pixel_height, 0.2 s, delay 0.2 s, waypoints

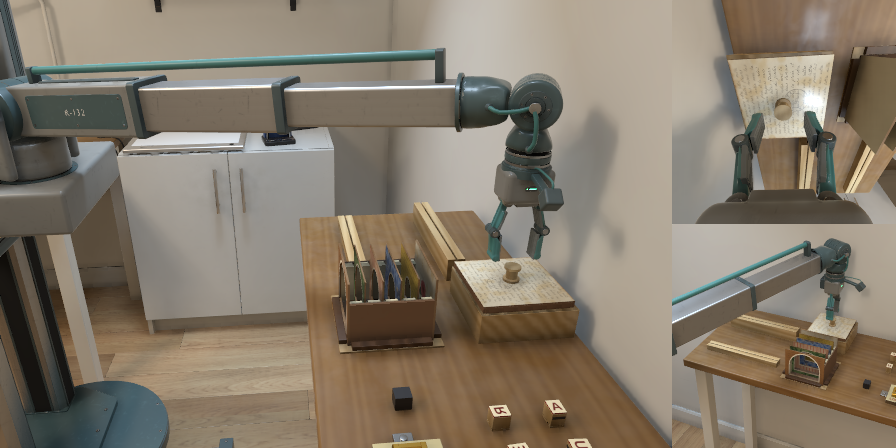R 273 386 747, 0 100 0, -100 0 -10, 51. Base. Camera 501, 0 41 91, 100 1 0

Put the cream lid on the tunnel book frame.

R512260097500500500500 B499500500
